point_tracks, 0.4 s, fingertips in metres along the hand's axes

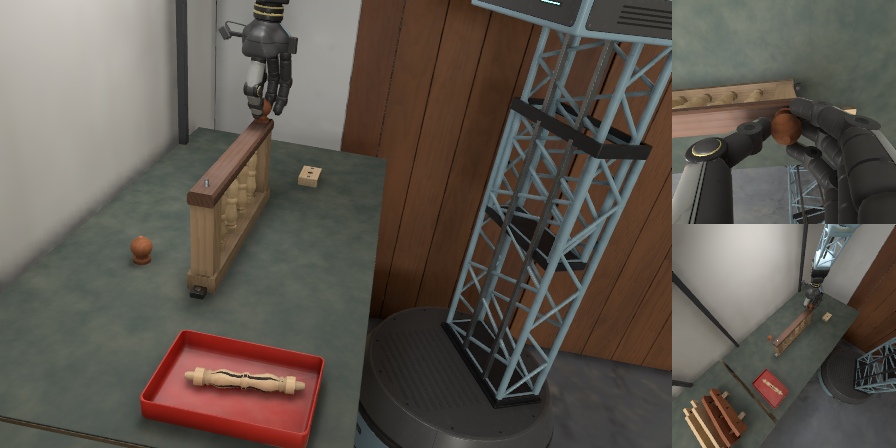R -160 -260 1110, -13 86 49, 27 -45 85, 31, tips 0 -26 176, 30 15 175, 0 29 179, -30 15 175. Camera 571, 13 -86 -49
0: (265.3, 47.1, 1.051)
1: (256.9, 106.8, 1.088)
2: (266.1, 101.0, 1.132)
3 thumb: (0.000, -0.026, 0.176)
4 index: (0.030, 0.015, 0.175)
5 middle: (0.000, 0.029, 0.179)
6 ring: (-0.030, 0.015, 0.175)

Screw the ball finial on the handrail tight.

0: (265.5, 46.5, 1.053)
1: (254.3, 103.6, 1.102)
2: (269.2, 102.6, 1.122)
3 thumb: (0.000, -0.010, 0.170)
5 middle: (0.000, 0.011, 0.174)
